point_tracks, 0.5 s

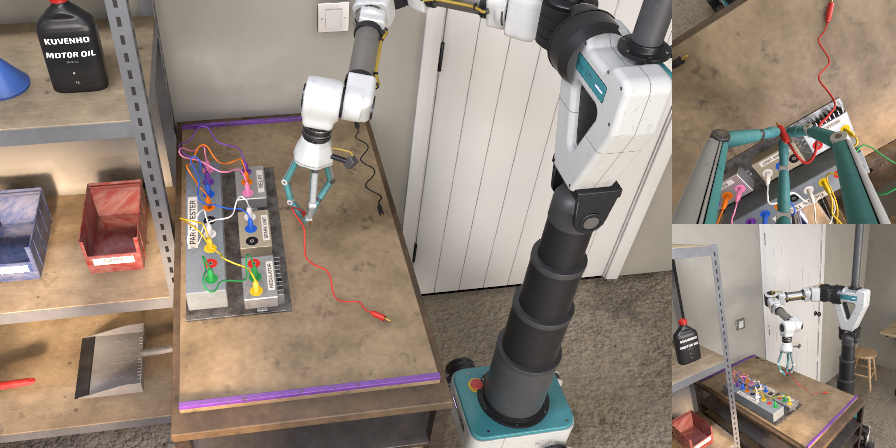R -68 -20 1580, -14 77 62, -77 31 -56, 9, tips 0 -13 197, 9 4 198, -8 4 198. Base. Camera 1229, 2 -72 -70
0: (310.5, 169.2, 1.505)
1: (309.3, 212.0, 1.588)
2: (298.8, 216.0, 1.572)
3: (0.000, -0.013, 0.197)
4: (0.009, 0.004, 0.198)
5: (-0.008, 0.004, 0.198)
base: (0.000, 0.000, 0.000)

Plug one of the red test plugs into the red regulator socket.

0: (276.6, 200.0, 1.478)
1: (258.4, 240.6, 1.550)
2: (249.7, 238.5, 1.542)
3: (0.000, -0.001, 0.193)
4: (-0.010, -0.006, 0.190)
5: (0.009, -0.005, 0.191)
